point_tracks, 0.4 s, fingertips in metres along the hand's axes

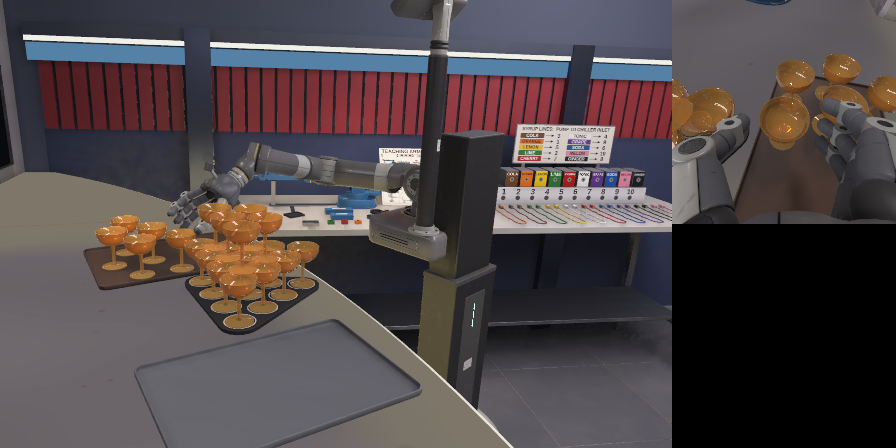R -406 -4 1507, -63 69 -37, -67 -23 71, 93, tips 0 -59 176, 30 57 178, 0 57 178, -30 58 178. Base. Camera 575, 3 -96 -29
0: (219.7, 192.8, 1.551)
1: (199.2, 226.3, 1.467)
2: (179.8, 216.8, 1.547)
3 thumb: (0.000, -0.059, 0.176)
4 index: (0.030, 0.057, 0.178)
5 middle: (0.000, 0.057, 0.178)
6 ring: (-0.030, 0.058, 0.178)
base: (0.000, 0.000, 0.000)

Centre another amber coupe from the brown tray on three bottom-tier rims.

0: (213.4, 203.4, 1.545)
1: (192.5, 237.6, 1.460)
2: (173.1, 227.3, 1.542)
3 thumb: (0.000, -0.061, 0.176)
4 index: (0.030, 0.058, 0.178)
5 middle: (0.000, 0.058, 0.178)
6 ring: (-0.030, 0.059, 0.178)
